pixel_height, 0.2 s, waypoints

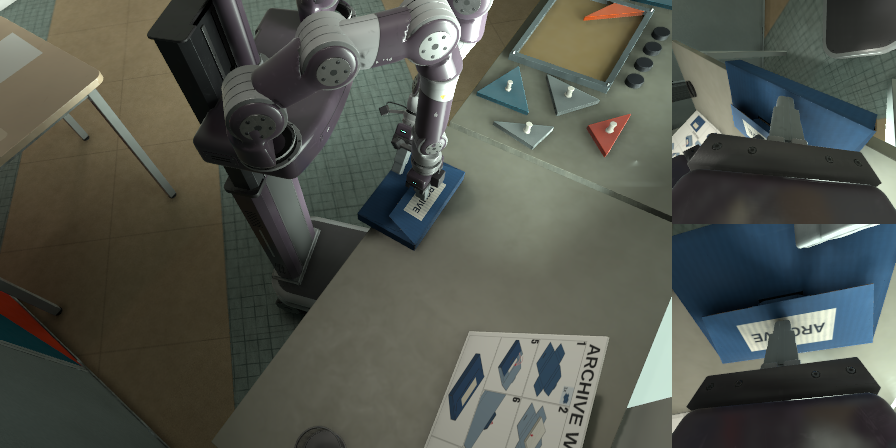R 118 970 620, -1 100 0, 59 0 81, 0. L 64 980 712, -35 77 -53, 49 64 59, 0. Base. Camera 1029, -9 87 49, 99 11 0

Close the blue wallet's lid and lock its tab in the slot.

R421193059500501500500 L398168047500498498501 B500500500
